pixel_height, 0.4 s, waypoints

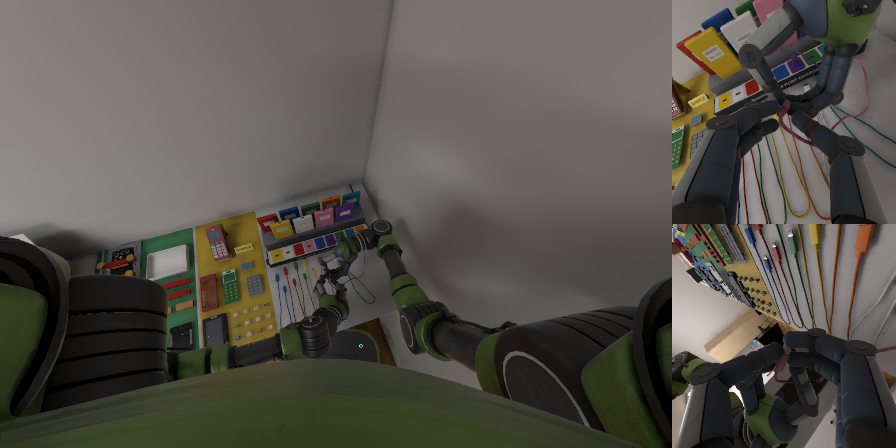R -33 832 244, -62 56 -55, 69 72 -4, 1, tips 0 -9 129, 12 8 130, -12 9 130. L -25 816 219, -17 57 81, 93 37 -6, 13, tips 0 17 146, 12 -13 147, -12 -13 147. Base. Head 3 62. Camera 953, 0 88 47, 100 0 0

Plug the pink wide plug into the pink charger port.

R326274121500500500499t500503498i500500500m500497498 L327280137500500500487t500492499i500502500m500508500 E500500
